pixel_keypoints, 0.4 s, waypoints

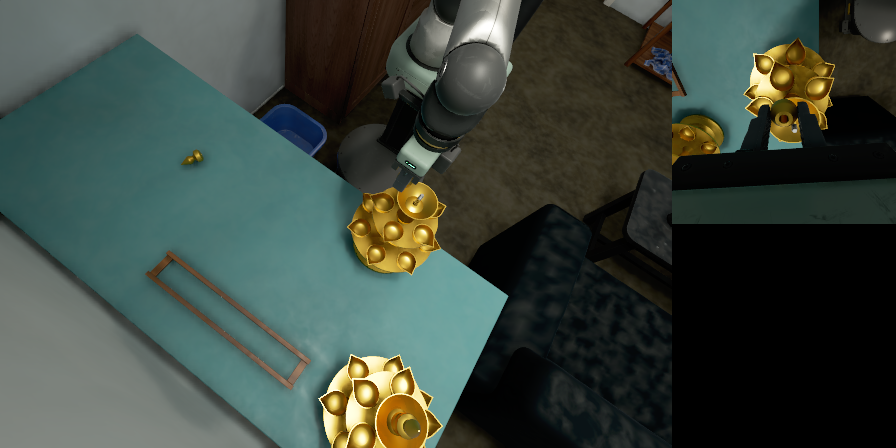R 122 -82 611, -15 38 91, 60 -70 39, 29. Camera 808, 15 -38 -91

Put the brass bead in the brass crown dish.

R623384498588450508593438489
